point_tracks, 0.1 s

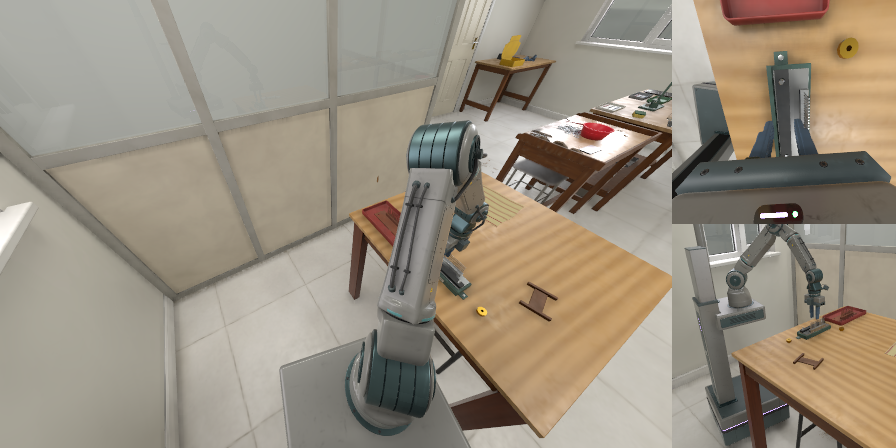R 388 113 807, -1 70 71, 86 -35 36, 29. Base. Camera 1514, 0 -70 -71
0: (455.6, 231.8, 0.722)
1: (437.9, 257.0, 0.799)
2: (447.2, 251.6, 0.816)
base: (0.000, 0.000, 0.000)

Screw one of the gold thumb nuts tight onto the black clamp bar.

0: (457.9, 223.1, 0.720)
1: (441.2, 251.9, 0.789)
2: (448.0, 241.4, 0.823)
